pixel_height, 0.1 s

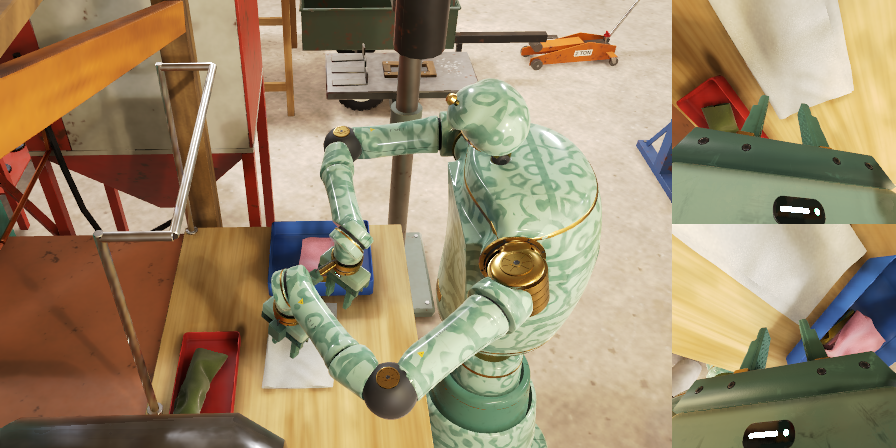R 5 1146 1035, -13 99 11, -75 -17 64, 42. L -109 1146 897, -12 99 11, 75 17 -64, 42. Base. Camera 1235, 0 66 75, 100 0 0

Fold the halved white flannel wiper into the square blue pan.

R337299088497513499503 L282340087497513499503 B500500500
